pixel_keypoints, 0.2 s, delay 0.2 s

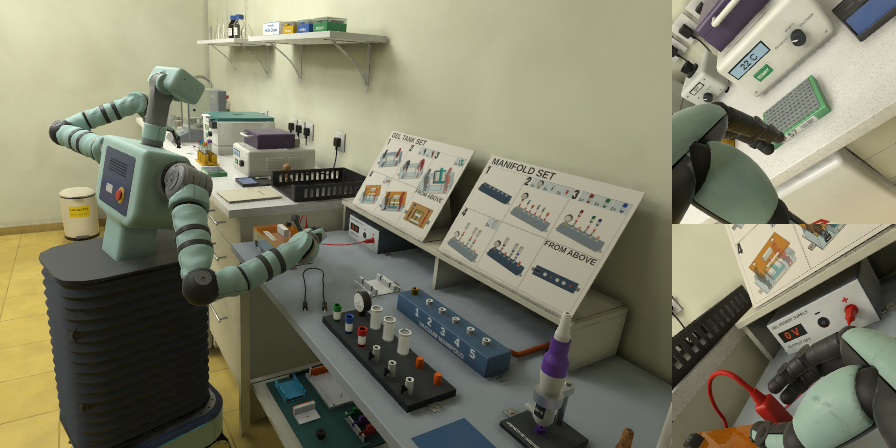R -90 21 1483, -48 -15 86, 88 -6 48, 24, tips 13 22 104, 18 58 105, 5 59 105. L -687 -314 1934, -5 95 32, -73 18 -65, 81, tips 13 10 103, 18 -89 104, 3 -90 105. Base. Camera 596, 5 -95 -32

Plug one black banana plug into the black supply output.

R488519499463509497479508500t500498500i499500501m499498500 L330339500 B500500500
